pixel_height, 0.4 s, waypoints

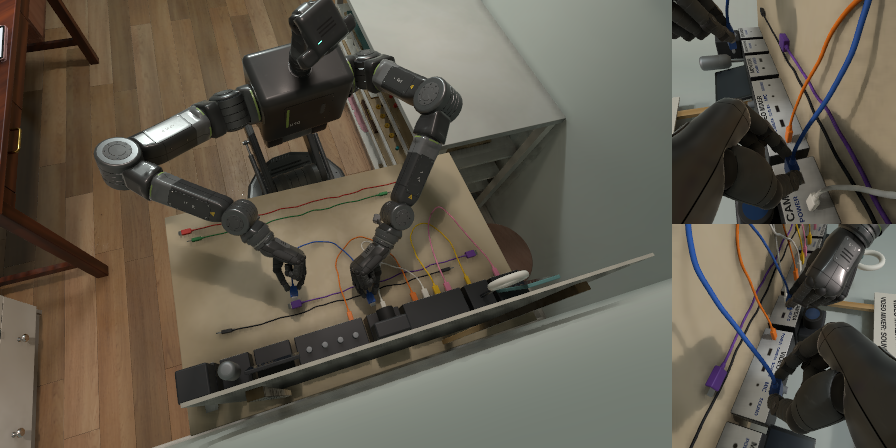R -60 900 250, 11 63 -77, 99 -1 13, 5, tips 15 33 124, 18 62 125, 7 45 63, -10 43 56, -22 41 51. L 142 942 248, 21 63 -75, 95 3 30, 6, tips 16 -33 124, 15 -61 126, 7 -45 62, -10 -43 56, -22 -42 51. Base. Camera 997, 5 90 43, 100 -6 0

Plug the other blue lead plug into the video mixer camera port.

R292300087500485499495t504513496i499486495r500500501l500500500 L367297037500500500494t499489497i502513496m500500501r500500501l500500500 B500500500
